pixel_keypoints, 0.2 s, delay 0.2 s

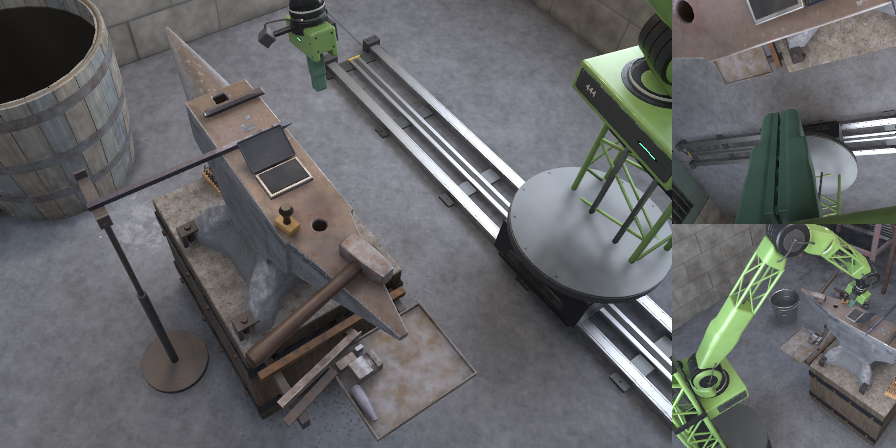R -29 -252 1140, 13 75 65, -46 -54 71, 0. Camera 1736, 1 -59 -81

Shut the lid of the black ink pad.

R432225567449313554445309555
